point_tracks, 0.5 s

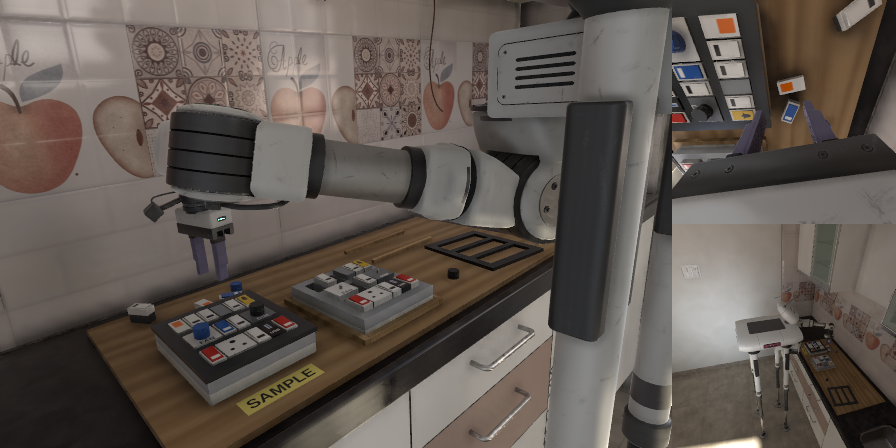R -234 87 822, 8 96 26, -77 -10 62, 52. Base. Camera 1219, -7 -96 -27
0: (200.7, 207.6, 0.791)
1: (222.8, 272.5, 0.800)
2: (200.1, 266.1, 0.845)
base: (0.000, 0.000, 0.000)

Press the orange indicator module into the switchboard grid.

0: (191.6, 224.7, 0.796)
1: (213.4, 289.1, 0.805)
2: (190.9, 281.8, 0.849)
